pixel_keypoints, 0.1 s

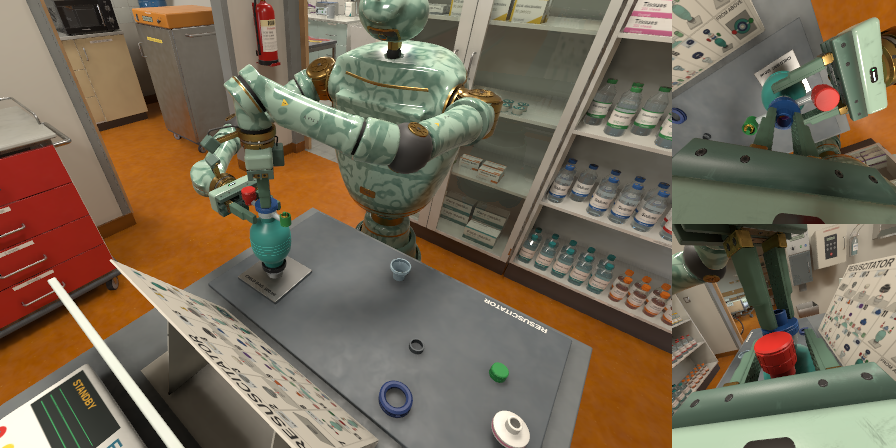R -156 -28 725, 77 40 -50, -64 46 -61, 56. L -146 -55 696, -2 79 61, -17 -60 78, 22. Base. Camera 625, 2 -79 -61

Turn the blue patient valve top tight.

R395451497442469497414492497 L422379500429452497429467504 B500500500
